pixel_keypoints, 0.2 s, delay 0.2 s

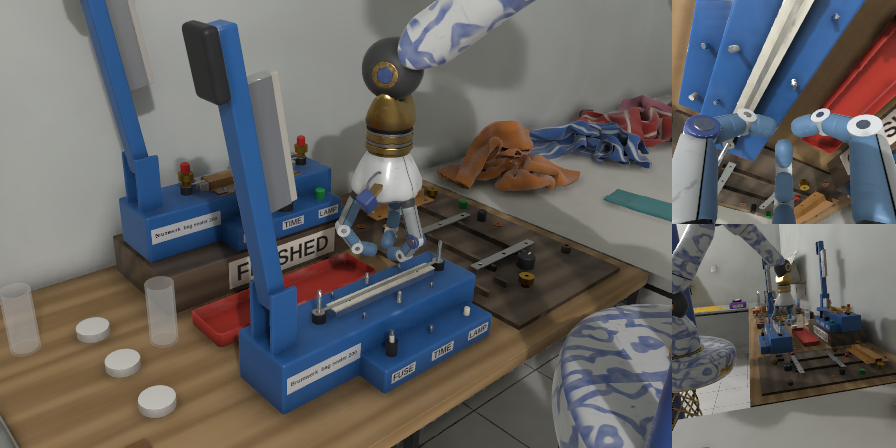R 64 40 922, -1 90 44, -65 -34 68, 18, tips 0 -17 133, 15 8 132, -15 8 133. Base. Camera 528, 3 -90 -43

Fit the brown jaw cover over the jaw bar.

R552388616556506612536491612t500500500i500500500m500500500 B500500500
